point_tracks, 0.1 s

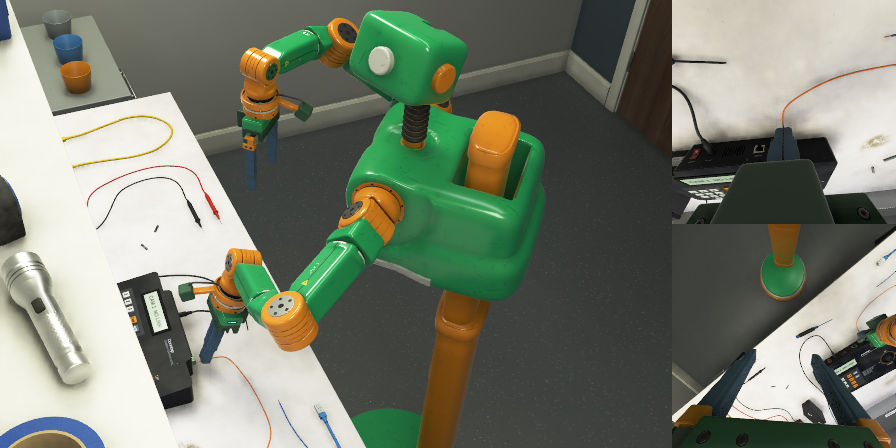R -140 -103 1706, -4 74 68, -35 62 -70, 80. L -241 243 1675, -36 76 54, 34 64 -69, 0. Camera 1353, 4 -74 -68
0: (260.1, 116.7, 1.625)
1: (271.6, 153.4, 1.741)
2: (250.1, 184.2, 1.671)
10: (224.1, 307.8, 1.610)
11: (206.5, 358.0, 1.668)
12: (203.9, 350.0, 1.682)

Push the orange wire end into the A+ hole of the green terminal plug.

10: (222.3, 308.6, 1.610)
11: (204.7, 358.8, 1.667)
12: (202.2, 350.8, 1.681)
